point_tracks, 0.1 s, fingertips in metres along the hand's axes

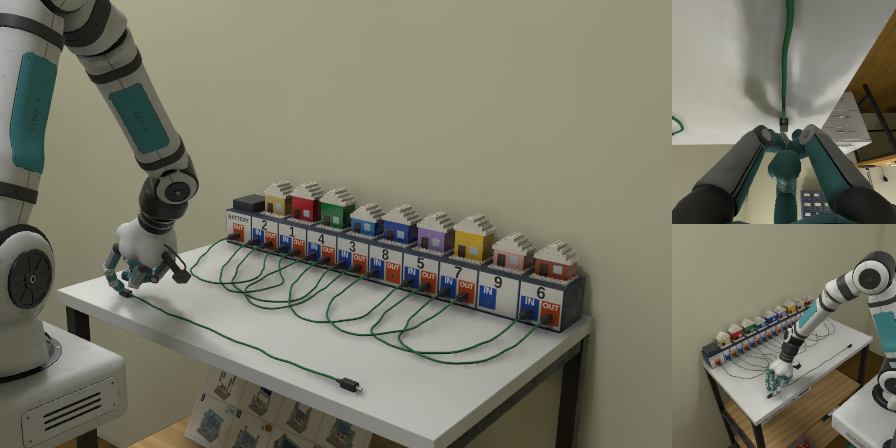R -360 105 1386, -41 72 56, -90 -43 -11, 22, tips 0 14 125, -14 8 106, 11 15 146, 16 -19 81, -17 -6 146. Base. Camera 504, 2 -96 -27
0: (149.0, 234.4, 1.319)
1: (141.0, 287.9, 1.388)
2: (119.0, 278.0, 1.384)
3 thumb: (0.000, 0.014, 0.125)
4 index: (-0.014, 0.008, 0.106)
5 middle: (0.011, 0.015, 0.146)
6 ring: (0.016, -0.019, 0.081)
7 little: (-0.017, -0.006, 0.146)
base: (0.000, 0.000, 0.000)

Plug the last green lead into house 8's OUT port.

0: (147.6, 241.9, 1.326)
1: (141.9, 295.6, 1.396)
2: (116.1, 283.9, 1.391)
3 thumb: (0.000, 0.028, 0.100)
4 index: (-0.020, 0.007, 0.094)
5 middle: (0.011, 0.014, 0.147)
6 ring: (0.013, -0.017, 0.093)
